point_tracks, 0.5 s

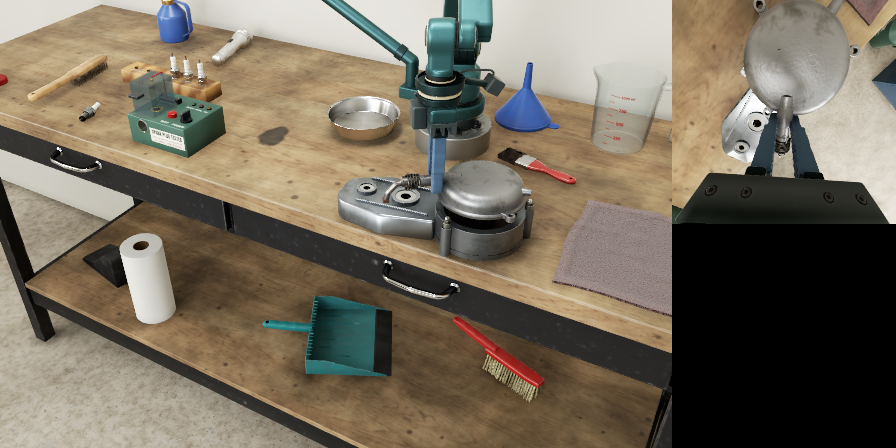R 155 -68 1108, 4 82 57, 7 56 -82, 17. Camera 694, -3 -82 -58
0: (437.7, 109.2, 1.040)
1: (432.0, 173.5, 1.123)
2: (436.5, 185.7, 1.093)

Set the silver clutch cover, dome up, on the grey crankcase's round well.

0: (436.3, 117.4, 1.047)
1: (432.7, 183.4, 1.123)
2: (435.2, 190.1, 1.107)
